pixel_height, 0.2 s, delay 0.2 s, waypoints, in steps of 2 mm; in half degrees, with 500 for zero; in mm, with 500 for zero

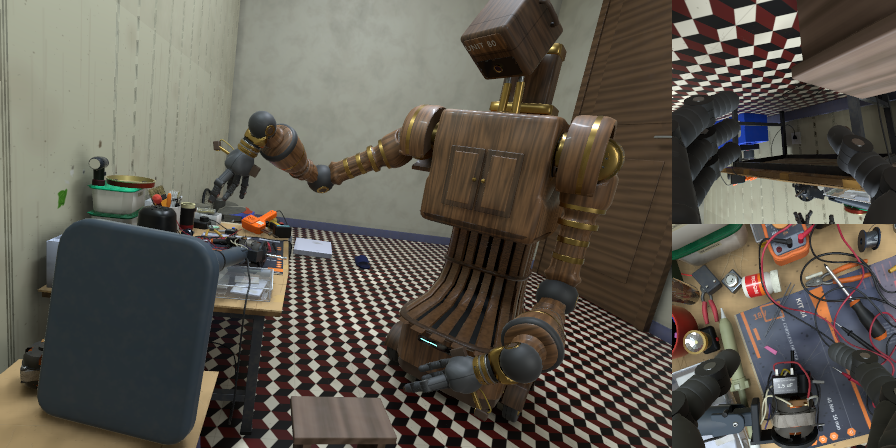R -302 193 1084, -41 91 0, 13 7 99, 69, tips 0 -44 145, 23 102 129, 0 43 147, -23 102 129. L 271 506 798, -66 60 45, -65 -14 -75, 70, tips 0 44 144, 23 -42 147, 0 -43 147, -23 -43 146. Camera 731, 3 20 98, 99 -15 0

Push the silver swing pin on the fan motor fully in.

done
